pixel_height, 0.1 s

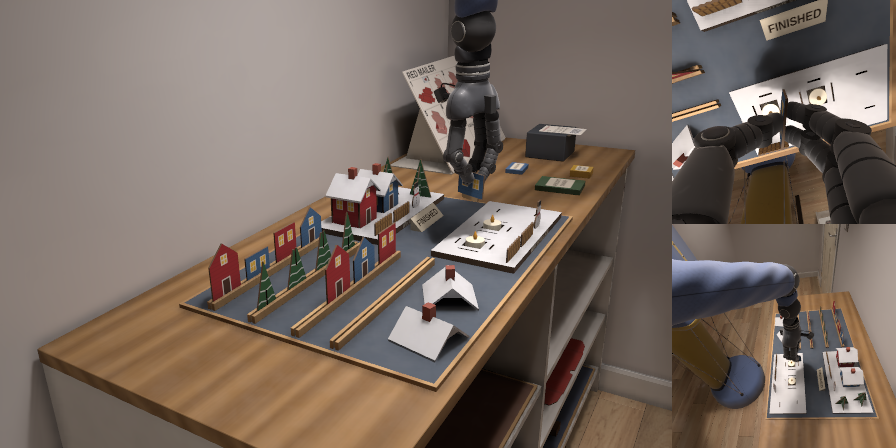R 243 362 1162, 3 100 3, 80 -4 60, 0, tips 0 -10 176, 15 9 177, -15 9 178. Base. Camera 513, -1 37 93, 100 4 0

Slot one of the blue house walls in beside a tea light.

R486174134500483499500t500523487i500482491m500481491 B500500500
